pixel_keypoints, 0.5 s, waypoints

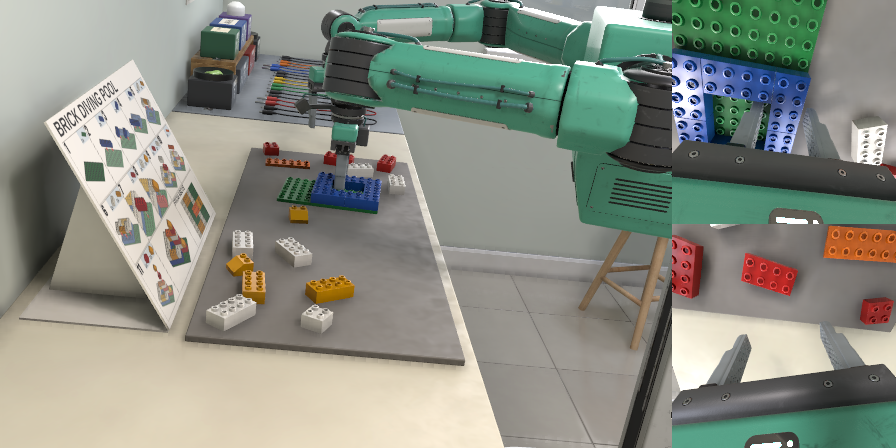R -11 -228 1760, -10 92 37, -95 2 -31, 78. L 10 -90 1568, -10 92 37, 9 -36 93, 45. Base. Camera 523, 10 -93 -37

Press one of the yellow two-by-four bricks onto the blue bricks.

R500268500 L513299471508383472506397471 B500500500
